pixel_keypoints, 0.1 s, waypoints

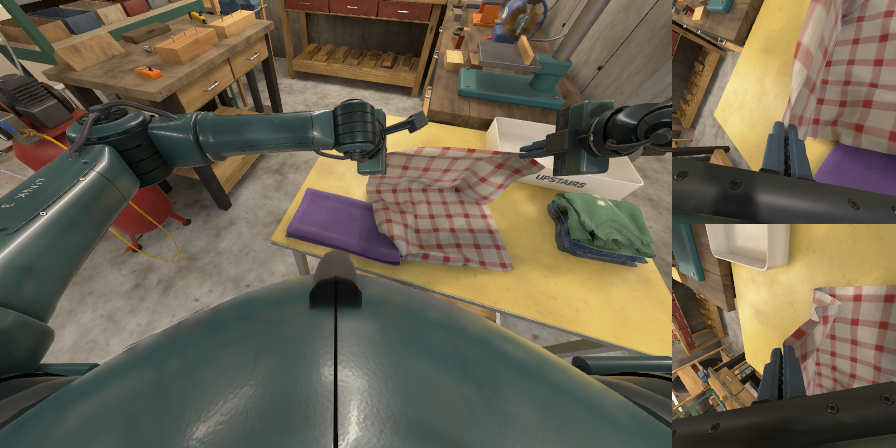R 398 -149 471, -7 -12 99, 6 99 12, 2. L 104 -162 518, 38 -13 92, 3 99 12, 3. Base. Head 0 54. Camera 1325, 0 -58 -81

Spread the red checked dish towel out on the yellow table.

R755408516687416514687427512 L530407511544424509543405506 B499500500 E500496
